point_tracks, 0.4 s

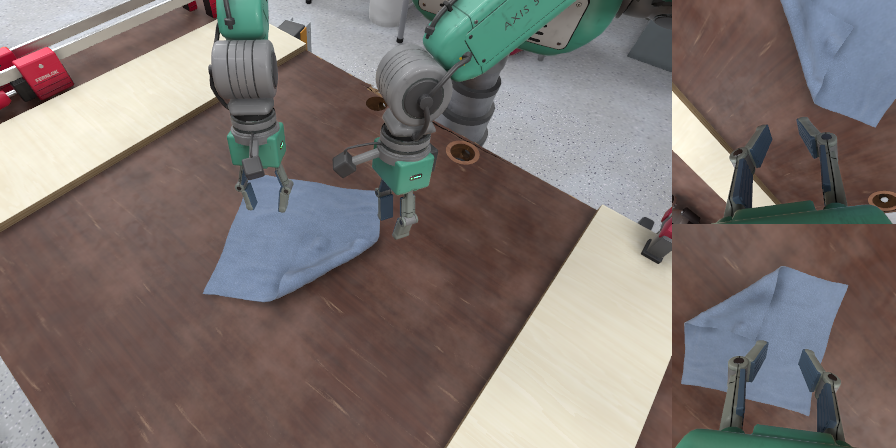R -115 -36 660, 1 76 64, -99 -7 11, 41. L 88 -4 611, 0 73 68, -41 -63 66, 34. Base. Camera 1386, 2 -57 -82
0: (255.7, 135.9, 0.583)
1: (283.9, 202.5, 0.657)
2: (248.4, 200.2, 0.663)
10: (401.5, 154.3, 0.529)
11: (383.6, 209.7, 0.629)
12: (401.3, 231.7, 0.593)
base: (0.000, 0.000, 0.000)

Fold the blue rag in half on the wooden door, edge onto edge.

0: (217.2, 167.3, 0.588)
1: (252.1, 232.4, 0.653)
2: (215.2, 235.4, 0.653)
10: (358.9, 156.5, 0.586)
11: (350.0, 211.2, 0.681)
12: (355.5, 231.1, 0.638)
